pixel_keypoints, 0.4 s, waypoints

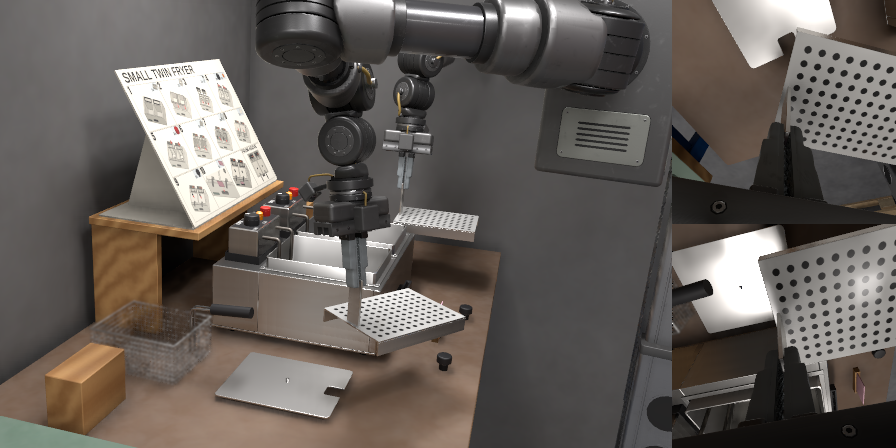R 158 -94 1641, -11 99 9, 97 12 -23, 3. L 31 83 1066, 7 99 13, 80 -13 58, 3. Base. Camera 1378, 6 -96 -29

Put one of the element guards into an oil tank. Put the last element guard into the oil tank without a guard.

R545327463535406462542406463 L497383576501493567489493577
